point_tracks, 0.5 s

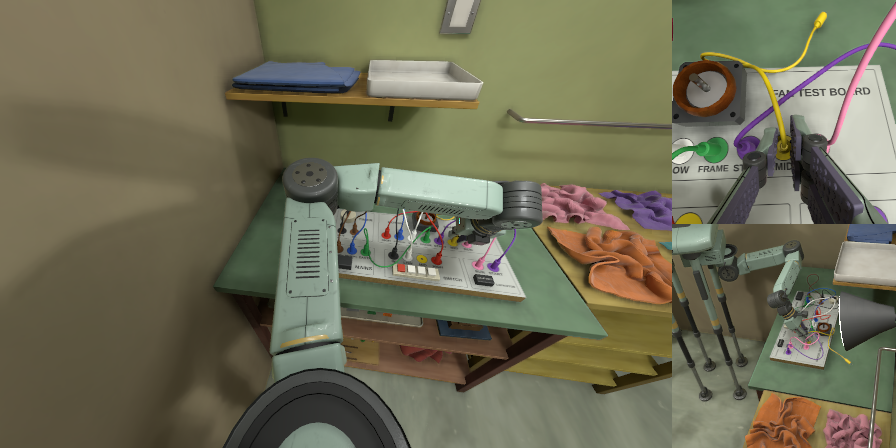R 341 28 630, 10 25 96, 98 13 -14, 12. Base. Camera 513, 0 -73 -69
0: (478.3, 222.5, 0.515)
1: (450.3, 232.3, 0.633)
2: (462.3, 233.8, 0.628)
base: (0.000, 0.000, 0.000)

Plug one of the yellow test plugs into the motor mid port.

0: (474.4, 228.0, 0.528)
1: (449.3, 237.1, 0.645)
2: (457.7, 238.2, 0.642)
